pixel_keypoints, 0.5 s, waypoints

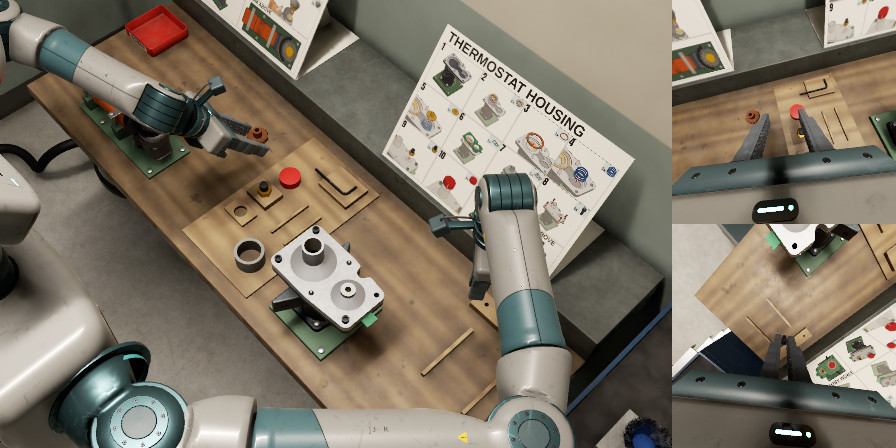R 231 104 1313, 0 53 85, 12 -84 53, 12. L -164 -166 1578, 51 11 85, 58 68 -44, 54. Base. Camera 2234, 0 -54 -84

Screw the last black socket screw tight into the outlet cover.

R595530502592591505582581498 L377353501426391501406355501 B500500500
